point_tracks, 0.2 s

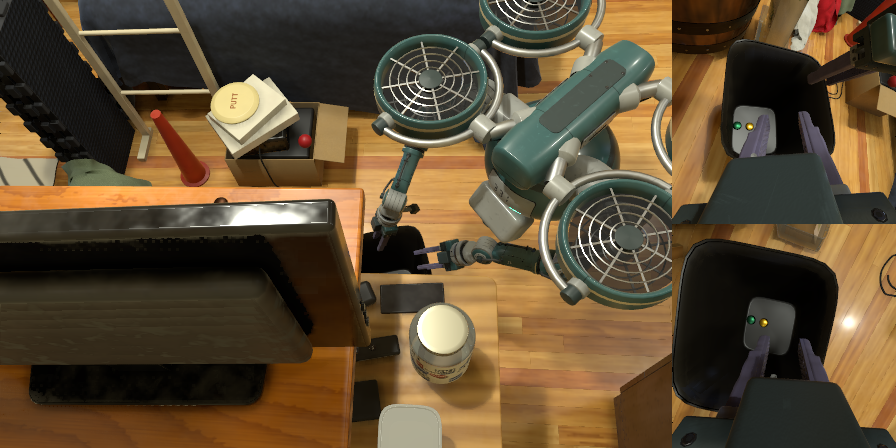R 128 53 1907, -13 51 85, -27 -85 46, 32. L 243 102 1817, -64 15 75, -22 -98 1, 32. Camera 2114, -12 -42 -90
0: (385.6, 220.3, 1.805)
1: (380.1, 248.0, 1.895)
2: (375.0, 233.2, 1.919)
10: (451.8, 254.0, 1.727)
11: (417.3, 249.8, 1.817)
12: (421.3, 267.4, 1.817)

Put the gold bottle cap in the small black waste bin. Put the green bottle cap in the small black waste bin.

0: (387.7, 214.7, 1.779)
1: (382.2, 243.0, 1.869)
2: (376.9, 228.2, 1.893)
10: (461.0, 252.4, 1.704)
11: (425.6, 248.2, 1.795)
12: (429.6, 266.1, 1.794)
